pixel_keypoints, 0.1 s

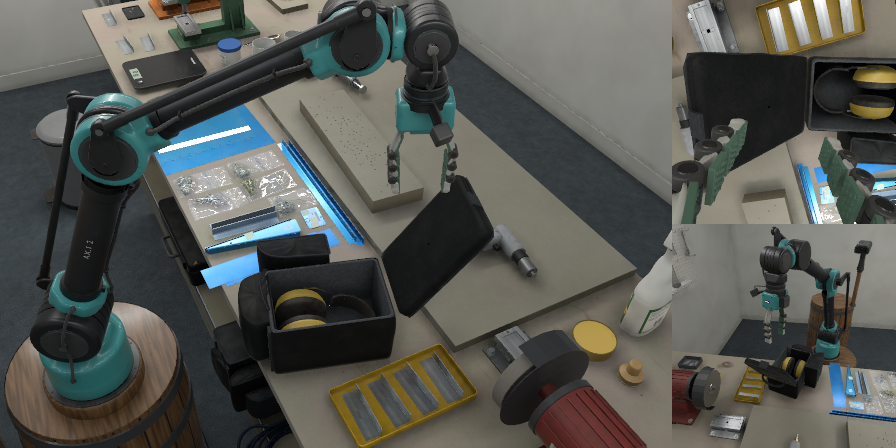R 136 -69 1091, 4 74 68, -100 2 4, 66. Camera 1056, 1 -74 -68

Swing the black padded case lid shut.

R617346517638433520586441514
